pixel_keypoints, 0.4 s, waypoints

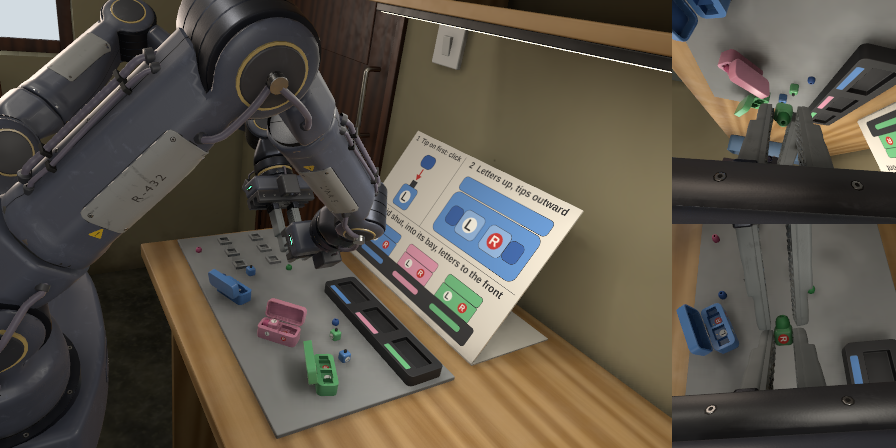R -63 51 856, -43 32 84, 87 -11 49, 15. L -77 34 876, 25 94 -24, 80 -6 59, 20. Base. Camera 531, 13 -89 -43

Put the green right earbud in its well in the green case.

R498513445464572442480571438 L447441525461534567443539568 B500500500
